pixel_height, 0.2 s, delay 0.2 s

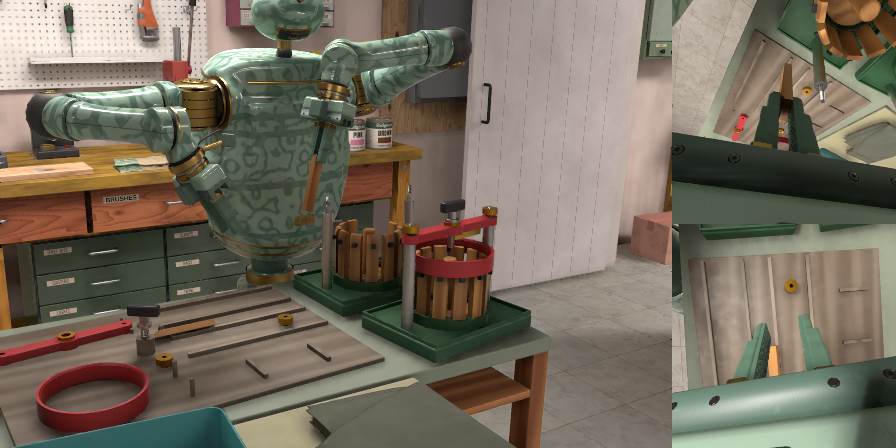R -193 357 1298, 47 87 18, 62 -18 -76, 31. L -35 270 1537, -22 95 -22, 77 3 -63, 11. Base. Camera 570, 0 26 96, 100 -1 0

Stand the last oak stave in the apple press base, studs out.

R202257150474510505500 L360147311511579470489 B500500500
